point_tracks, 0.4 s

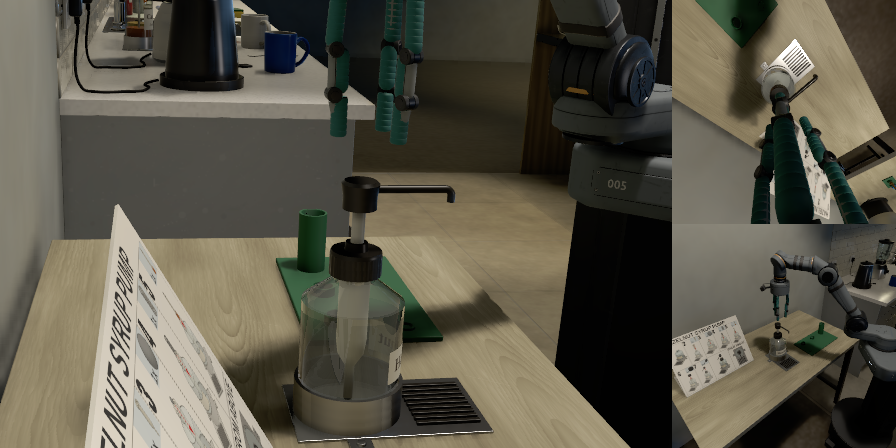R 36 -97 879, -6 96 29, 98 0 20, 52. Base. Camera 467, 5 -95 -29
0: (382.4, -7.8, 0.845)
1: (335.9, 120.8, 0.872)
2: (409.4, 122.5, 0.887)
base: (0.000, 0.000, 0.000)

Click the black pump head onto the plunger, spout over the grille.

0: (417.5, -39.1, 0.867)
1: (371.4, 87.3, 0.895)
2: (442.5, 89.2, 0.909)
